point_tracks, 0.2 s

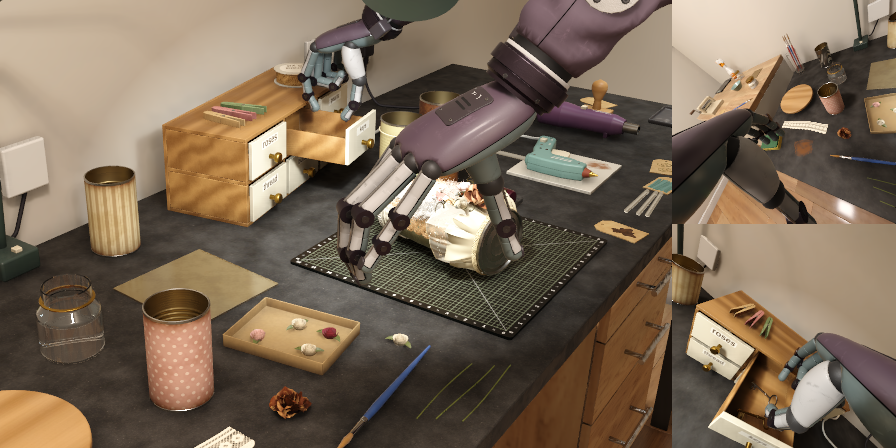R -10 -181 1427, -14 87 47, -89 -32 32, 21, tips 15 15 139, 15 67 140, 7 35 80, -9 32 70, -22 32 62. L 84 24 761, -2 91 42, 98 -6 17, 114, tips 15 24 137, 21 -109 141, 4 -109 141, -13 -110 136, -28 -111 118. Camera 583, 2 -91 -42
0: (339.9, 32.2, 1.370)
1: (340.6, 110.5, 1.421)
2: (317.2, 103.1, 1.434)
3: (0.015, 0.015, 0.139)
4: (0.015, 0.067, 0.140)
5: (0.007, 0.035, 0.080)
6: (-0.009, 0.032, 0.070)
7: (-0.022, 0.032, 0.062)
10: (445.9, 113.8, 0.710)
11: (512.9, 247.1, 0.772)
12: (356.6, 257.4, 0.750)
13: (0.015, 0.024, 0.137)
14: (0.021, -0.109, 0.141)
15: (0.004, -0.109, 0.141)
16: (-0.013, -0.110, 0.136)
17: (-0.028, -0.111, 0.118)

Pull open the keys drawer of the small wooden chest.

0: (339.0, 23.3, 1.362)
1: (339.4, 101.6, 1.414)
2: (321.3, 95.5, 1.427)
3: (0.015, 0.019, 0.139)
4: (0.015, 0.059, 0.140)
6: (-0.009, 0.032, 0.071)
10: (446.0, 113.9, 0.710)
11: (512.8, 247.2, 0.772)
12: (356.6, 257.5, 0.750)
